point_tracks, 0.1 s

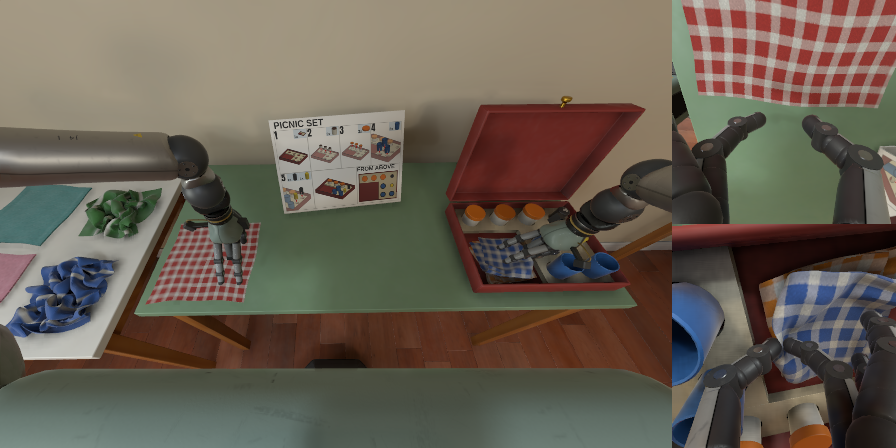R 565 91 704, -15 56 81, -99 -9 -12, 0, tips 0 -11 145, 23 78 145, 0 6 147, -23 77 145. L -267 67 673, -1 59 81, -1 -81 59, 35, tips 0 27 145, 23 -102 129, 0 -25 147, -23 -102 129. Base. Head 0 54. Camera 669, 0 -58 -81
0: (566.2, 232.4, 0.606)
1: (531.2, 254.5, 0.705)
2: (525.0, 253.9, 0.703)
3: (0.000, -0.011, 0.145)
4: (0.023, 0.078, 0.145)
5: (0.000, 0.006, 0.147)
6: (-0.023, 0.077, 0.145)
10: (224.0, 221.5, 0.576)
11: (241.9, 238.5, 0.689)
12: (237.5, 255.6, 0.657)
13: (0.000, 0.027, 0.145)
14: (0.023, -0.102, 0.129)
15: (0.000, -0.025, 0.147)
16: (-0.023, -0.102, 0.129)
base: (0.000, 0.000, 0.000)
head: (-0.001, 0.948)

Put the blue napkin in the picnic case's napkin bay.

0: (565.8, 232.2, 0.606)
1: (531.0, 254.3, 0.705)
2: (524.8, 253.8, 0.703)
3: (0.000, -0.005, 0.143)
4: (0.023, 0.081, 0.143)
5: (0.000, -0.003, 0.142)
6: (-0.023, 0.081, 0.143)
10: (224.0, 221.5, 0.576)
11: (241.9, 238.4, 0.690)
12: (237.4, 255.7, 0.657)
13: (0.000, 0.028, 0.145)
14: (0.023, -0.103, 0.129)
15: (0.000, -0.026, 0.147)
16: (-0.023, -0.103, 0.129)
